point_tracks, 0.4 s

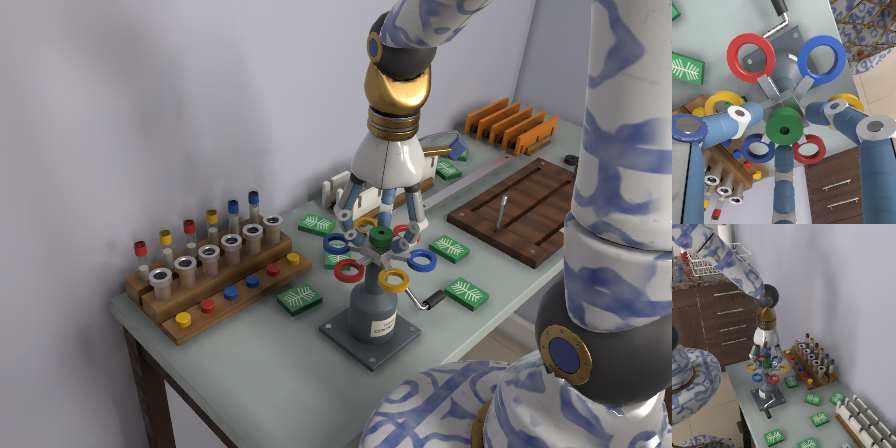R 58 11 790, -5 81 58, -23 56 -80, 41, tips 0 -28 146, 25 14 147, -25 14 147. Base. Camera 653, 5 -81 -58
0: (388.8, 151.0, 0.720)
1: (383.4, 218.8, 0.815)
2: (375.5, 245.3, 0.766)
3: (0.000, -0.028, 0.146)
4: (0.025, 0.014, 0.147)
5: (-0.025, 0.014, 0.147)
base: (0.000, 0.000, 0.000)

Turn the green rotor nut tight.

0: (388.7, 150.6, 0.720)
1: (382.8, 221.4, 0.809)
2: (376.1, 241.8, 0.771)
3: (0.000, -0.022, 0.146)
4: (0.018, 0.011, 0.147)
5: (-0.017, 0.010, 0.147)
